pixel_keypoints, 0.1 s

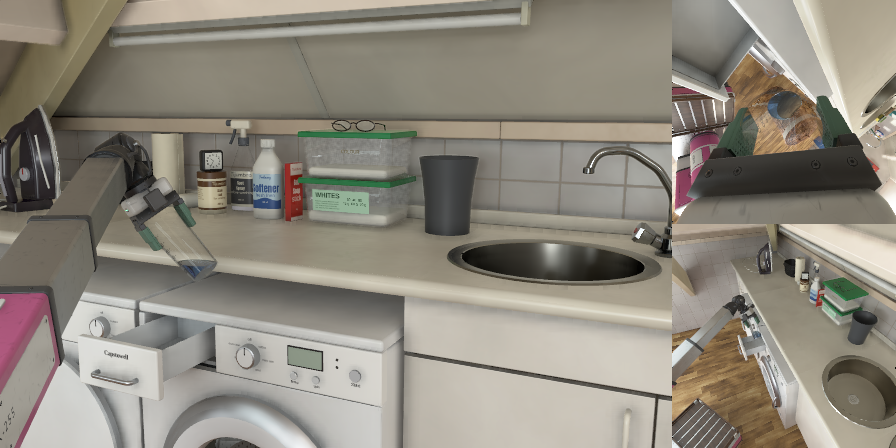R -330 18 1400, 52 83 23, 70 -56 43, 73. Camera 1281, 0 -99 -17

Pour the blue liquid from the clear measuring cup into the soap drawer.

R297475502320564499352523500
